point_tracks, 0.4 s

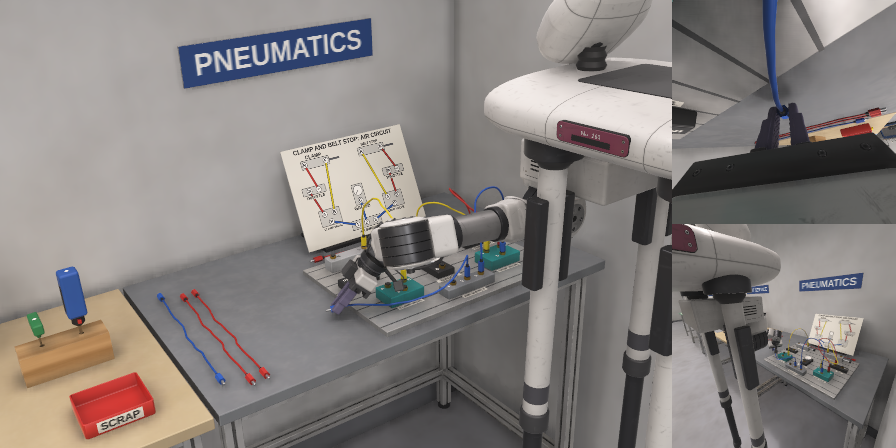R 4 197 1737, -59 76 27, 8 39 -92, 14. Base. Camera 892, -6 -92 -39
0: (366.7, 267.8, 1.705)
1: (336.1, 301.4, 1.753)
2: (337.2, 308.5, 1.722)
base: (0.000, 0.000, 0.000)

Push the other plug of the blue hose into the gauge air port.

0: (366.7, 265.2, 1.701)
1: (336.3, 300.4, 1.743)
2: (336.9, 304.6, 1.725)
